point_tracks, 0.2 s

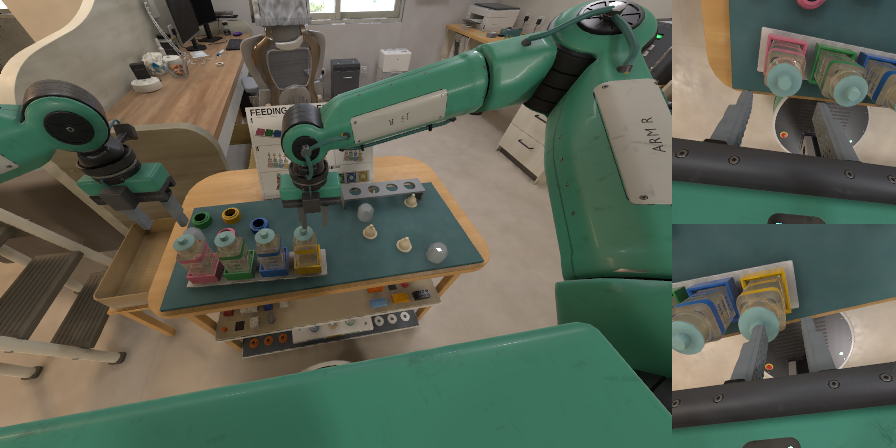R -48 -5 506, 0 64 77, 100 -7 7, 34. L -347 -6 451, 0 64 77, 99 -8 7, 60. Base. Camera 1279, 0 -64 -76
0: (309.0, 179.0, 0.414)
1: (301.6, 221.8, 0.504)
2: (325.5, 220.1, 0.508)
10: (118.6, 171.2, 0.359)
11: (183.5, 218.4, 0.454)
12: (142.0, 221.7, 0.448)
base: (0.000, 0.000, 0.000)

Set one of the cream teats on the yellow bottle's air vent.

0: (339.2, 183.1, 0.437)
1: (325.7, 223.6, 0.527)
2: (350.9, 221.7, 0.531)
10: (119.4, 170.9, 0.359)
11: (184.0, 218.2, 0.454)
12: (142.4, 221.4, 0.448)
